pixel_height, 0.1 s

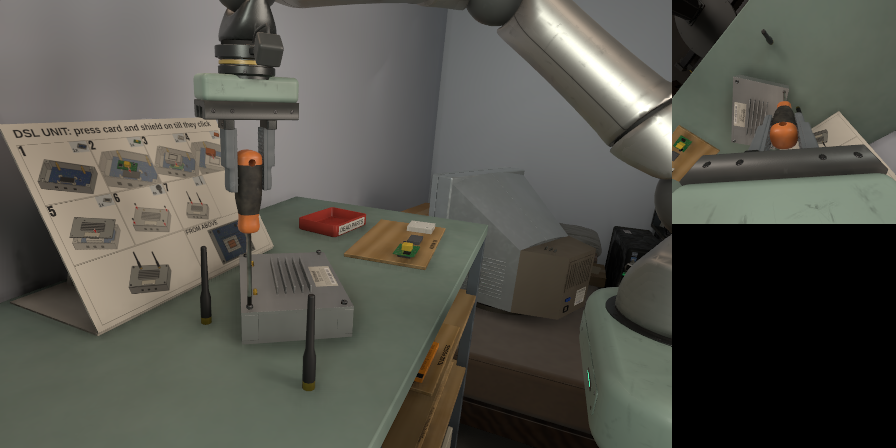R -102 105 541, 0 100 1, -87 1 -49, 31. Base. Camera 322, 1 28 96, 100 -4 0

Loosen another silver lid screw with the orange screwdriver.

R247176221499483501491
